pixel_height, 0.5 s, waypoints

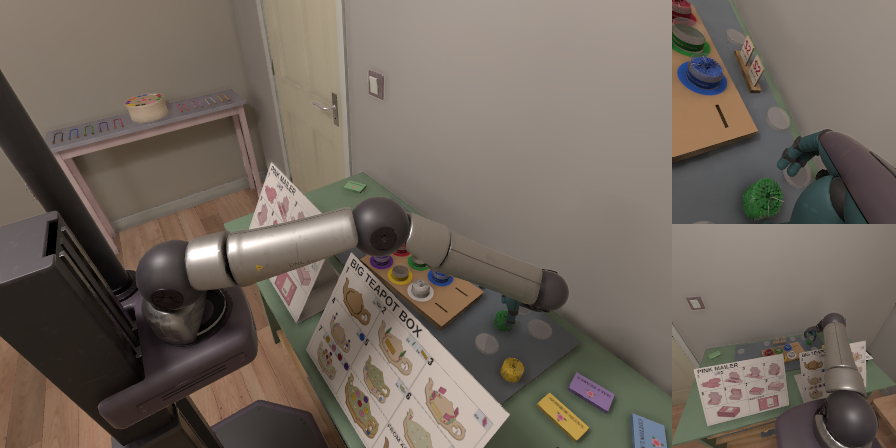R 378 745 555, -1 100 0, 34 0 94, 55, tips 15 12 124, 23 82 125, 7 82 125, -10 40 66, -21 39 59. Base. Camera 816, -4 62 78, 100 7 0

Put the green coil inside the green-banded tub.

R507310067t500500500i500500500m500500500r500501499l500500499 B500500500
